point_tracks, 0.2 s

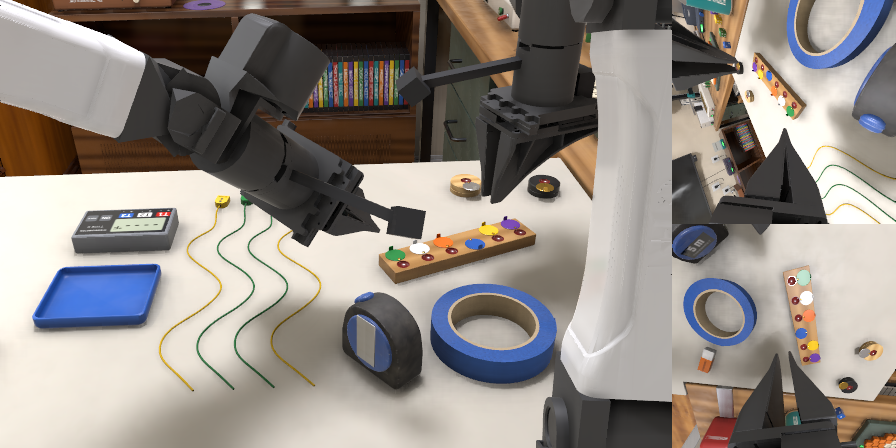R 157 -35 666, 2 85 52, -38 -47 80, 13. L 33 2 635, 45 24 86, -52 85 4, 0. Camera 419, -2 -86 -52
0: (505.0, 71.1, 0.603)
1: (501.3, 195.2, 0.653)
2: (482.7, 180.9, 0.679)
10: (307.9, 189.2, 0.532)
11: (363.8, 233.9, 0.636)
12: (374.8, 216.0, 0.635)

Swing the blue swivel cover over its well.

done
